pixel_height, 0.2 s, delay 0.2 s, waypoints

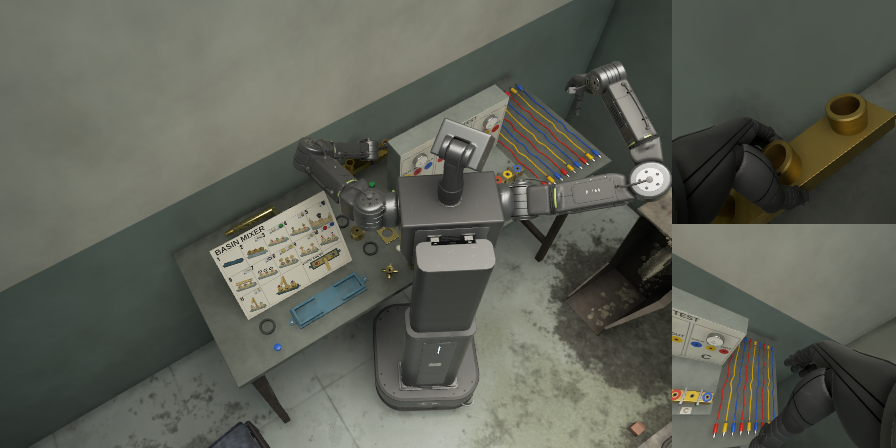R 614 1203 1137, 0 100 0, -2 0 100, 81, tips 13 -10 103, 18 89 104, 3 90 105, -11 90 102, -24 88 86. L -3 1641 1303, 18 98 8, 48 -2 -88, 43, tips 14 -11 105, 18 -67 105, 3 -66 105, -11 -66 102, -23 -65 91. Base. Camera 1692, -7 85 52, 100 8 0

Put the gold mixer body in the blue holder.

R572099488500500500500 L367150096500500501486t502452478i500529491m501515496r500507499l500503500 B500500500
